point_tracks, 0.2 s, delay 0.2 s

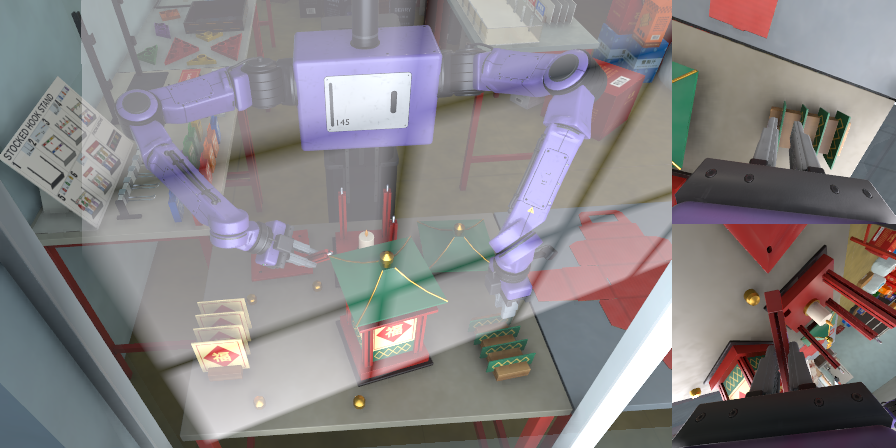R -58 78 1139, 77 34 54, 22 -94 27, 17. L 365 179 1079, 15 70 70, 19 68 -71, 20. Base. Camera 971, -4 -72 -69
0: (264.8, 240.3, 1.074)
1: (307.6, 264.9, 1.134)
2: (311.4, 249.4, 1.144)
10: (509.6, 271.0, 0.995)
11: (508.2, 313.6, 1.064)
12: (500.2, 298.8, 1.093)
base: (0.000, 0.000, 0.000)

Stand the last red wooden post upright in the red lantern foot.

0: (285.4, 232.7, 1.131)
1: (336.5, 244.2, 1.152)
2: (336.1, 237.4, 1.166)
10: (509.7, 271.2, 0.995)
11: (508.4, 313.8, 1.064)
12: (500.4, 299.0, 1.093)
